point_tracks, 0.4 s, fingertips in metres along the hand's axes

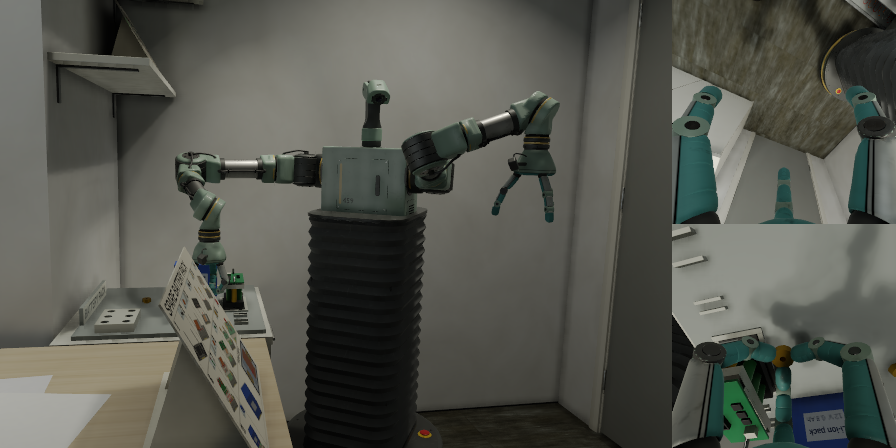R -352 194 1556, -3 99 13, -87 -9 48, 19, tips 0 -18 131, 15 8 132, -15 8 131. L 466 -28 1337, -3 99 13, -93 -8 35, 142, tips 0 82 147, 71 -41 147, -71 -41 147. Base. Camera 470, 3 -99 -13
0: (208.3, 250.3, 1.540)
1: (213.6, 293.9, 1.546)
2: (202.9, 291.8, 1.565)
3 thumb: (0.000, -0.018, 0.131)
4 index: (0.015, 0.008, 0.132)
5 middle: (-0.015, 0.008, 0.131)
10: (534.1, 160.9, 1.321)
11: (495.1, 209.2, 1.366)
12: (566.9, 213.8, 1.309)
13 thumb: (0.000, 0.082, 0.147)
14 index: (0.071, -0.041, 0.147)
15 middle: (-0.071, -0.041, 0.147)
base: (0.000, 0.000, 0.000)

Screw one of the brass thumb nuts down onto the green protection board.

0: (215.9, 229.3, 1.537)
1: (220.1, 272.3, 1.553)
2: (211.4, 272.0, 1.553)
3 thumb: (0.000, -0.014, 0.129)
4 index: (0.009, 0.005, 0.128)
5 middle: (-0.009, 0.004, 0.127)
10: (534.1, 160.9, 1.321)
11: (495.2, 209.2, 1.366)
12: (566.9, 213.8, 1.309)
